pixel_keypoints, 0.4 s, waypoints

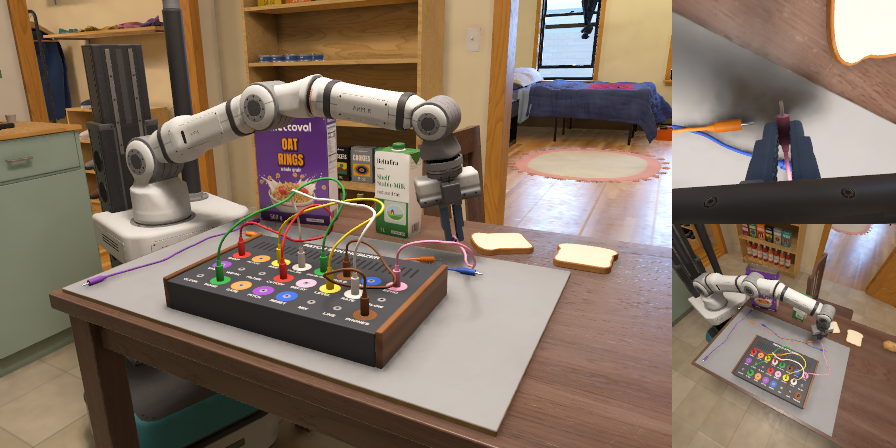R 223 21 1001, 21 92 33, 98 -20 -6, 10. Base. Camera 392, -3 -95 -30

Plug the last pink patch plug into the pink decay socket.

R572385521574476520585473522 B500500500
